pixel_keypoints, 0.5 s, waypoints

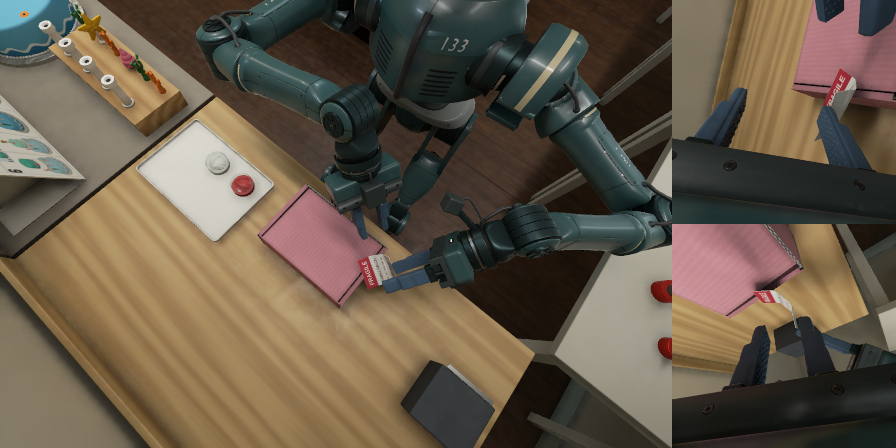R 65 5 539, 23 73 65, 91 -40 13, 30. L 102 88 518, -82 37 43, 36 -24 90, 70. Base. Camera 698, 3 -31 -95

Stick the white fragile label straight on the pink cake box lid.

R536441513534530511558513511 L629540500563561500553592500 B500500500
